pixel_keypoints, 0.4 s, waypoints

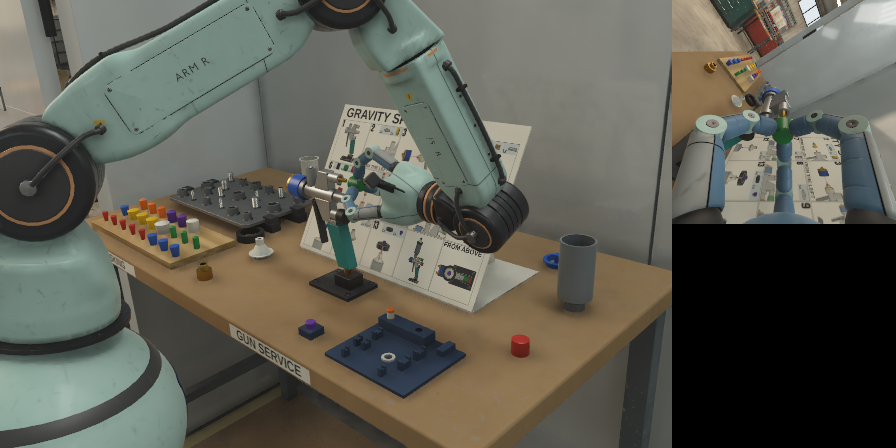R 31 -65 990, -68 -22 70, 60 -72 35, 16, tips 0 -17 131, 13 7 131, -13 8 131. Base. Camera 1268, -7 -93 -35

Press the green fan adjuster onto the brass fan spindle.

R562452522503439523510424518t500510494i485494490m514491489 B501500500
